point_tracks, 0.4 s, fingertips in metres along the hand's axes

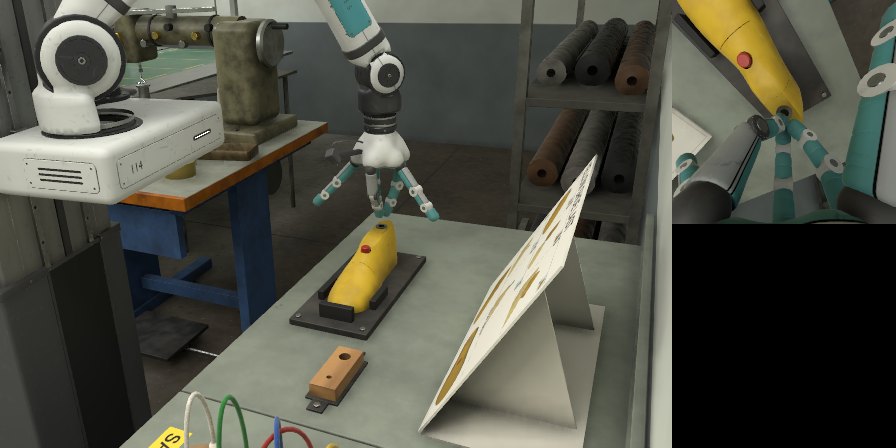R 84 -29 1223, 3 92 38, 42 -36 83, 1, tips 0 -6 148, 113 -36 130, 7 8 148, -6 7 150, -112 -36 130. Camera 568, -4 -92 -38
0: (379.2, 145.1, 1.177)
1: (377.7, 209.4, 1.214)
2: (381.8, 205.5, 1.231)
3 thumb: (0.000, -0.006, 0.148)
4 index: (0.113, -0.036, 0.130)
5 middle: (0.007, 0.008, 0.148)
6 ring: (-0.006, 0.007, 0.150)
7 little: (-0.112, -0.036, 0.130)

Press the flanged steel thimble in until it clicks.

0: (379.5, 150.1, 1.180)
1: (378.1, 214.0, 1.218)
2: (382.0, 210.2, 1.235)
3 thumb: (0.000, -0.002, 0.145)
4 index: (0.106, -0.034, 0.136)
5 middle: (0.003, 0.003, 0.145)
6 ring: (0.000, 0.000, 0.148)
7 little: (-0.105, -0.034, 0.136)
